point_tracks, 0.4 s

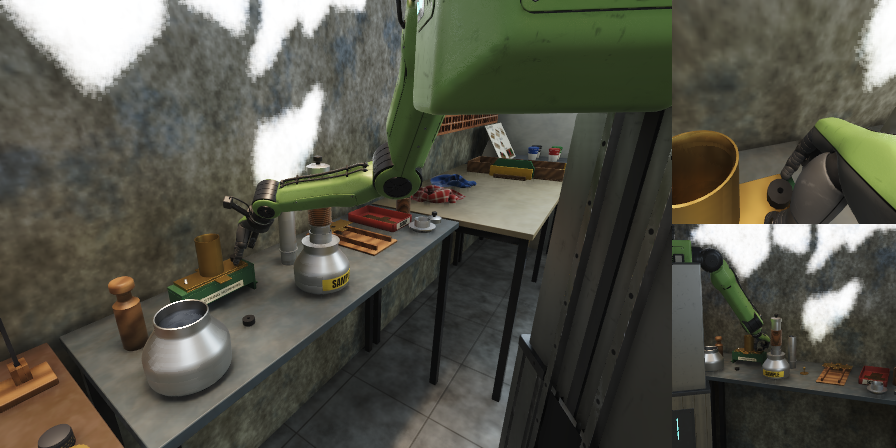R -257 81 901, -37 90 23, -23 -33 92, 24, tips 14 20 124, 15 73 125, 6 44 72, -10 41 64. Base. Camera 480, -2 -94 -34
0: (250.5, 212.4, 0.874)
1: (235.5, 257.9, 0.881)
2: (236.0, 251.0, 0.921)
3: (0.014, 0.020, 0.124)
4: (0.015, 0.073, 0.125)
5: (0.006, 0.044, 0.072)
6: (-0.010, 0.041, 0.064)
base: (0.000, 0.000, 0.000)

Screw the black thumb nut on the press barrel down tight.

0: (237.7, 210.0, 0.866)
1: (235.8, 257.8, 0.881)
2: (234.2, 251.2, 0.919)
3: (0.015, 0.020, 0.125)
5: (0.006, 0.044, 0.074)
6: (-0.010, 0.040, 0.065)
